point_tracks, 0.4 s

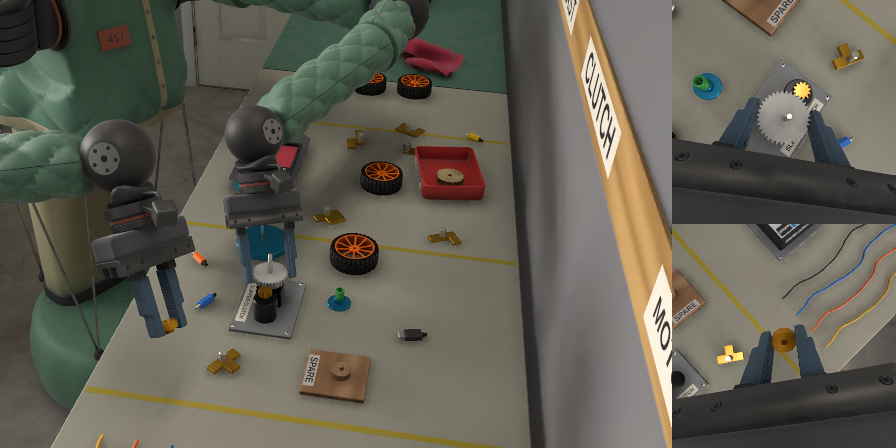R -206 120 951, 25 96 11, -61 25 -75, 24. L -99 73 1178, 11 99 5, -96 12 -24, 55. Camera 1646, 4 -81 -58
0: (137.9, 226.9, 0.938)
1: (179.3, 315.5, 0.968)
2: (151.0, 328.0, 0.934)
10: (260.1, 192.3, 1.173)
11: (244.6, 274.7, 1.169)
12: (293.3, 268.2, 1.187)

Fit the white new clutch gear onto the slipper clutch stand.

0: (138.0, 226.7, 0.938)
1: (177.9, 316.0, 0.966)
2: (152.7, 327.1, 0.936)
10: (260.3, 197.8, 1.178)
11: (246.6, 279.6, 1.176)
12: (291.6, 273.4, 1.192)
